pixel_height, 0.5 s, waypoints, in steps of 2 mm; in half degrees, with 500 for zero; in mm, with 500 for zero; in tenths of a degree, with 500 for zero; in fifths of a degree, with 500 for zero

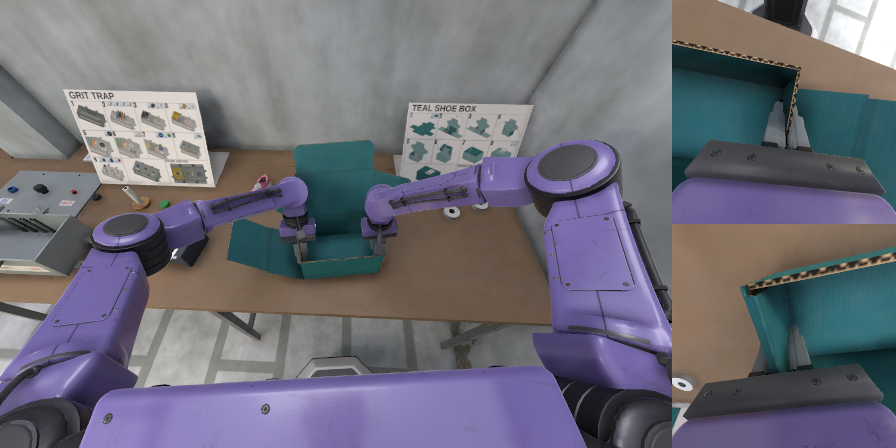R 129 678 381, 8 100 1, -99 8 -9, 16. L -100 673 330, 6 90 -43, -99 1 -10, 6. Base. Head -3 56. Camera 1537, 0 83 56, 100 0 0

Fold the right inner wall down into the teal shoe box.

R376243429499500503498 L301258429497500501494 B500500500
